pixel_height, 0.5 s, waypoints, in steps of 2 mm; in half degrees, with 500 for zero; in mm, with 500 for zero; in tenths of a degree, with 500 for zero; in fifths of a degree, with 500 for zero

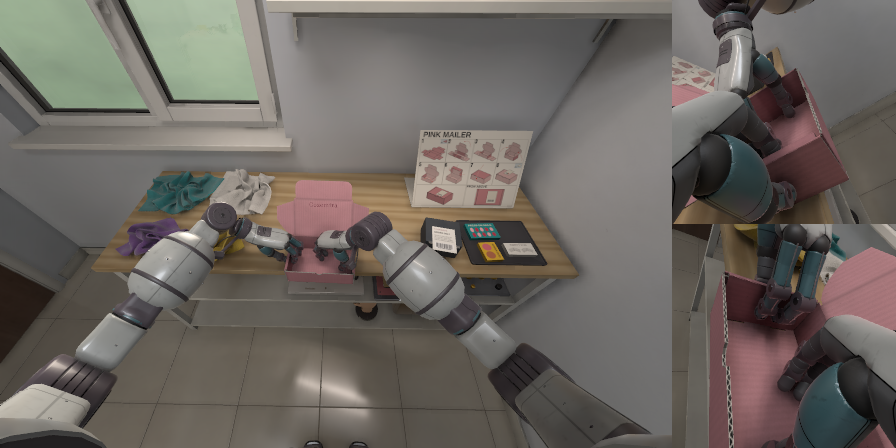R -14 731 451, 0 100 -1, -83 0 57, 56, tips 21 20 153, 29 96 155, 6 96 155. L -163 715 450, 24 97 1, -97 24 -5, 5, tips 22 -55 151, 29 -78 153, 6 -82 152. Base. Head 1 50. Camera 1514, 0 76 64, 100 0 0

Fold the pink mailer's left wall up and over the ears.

R332263385498500496503t500500501i500504501m501501501 L286256403500500499495t504473487i500515495m500505499 B500500500 E498499
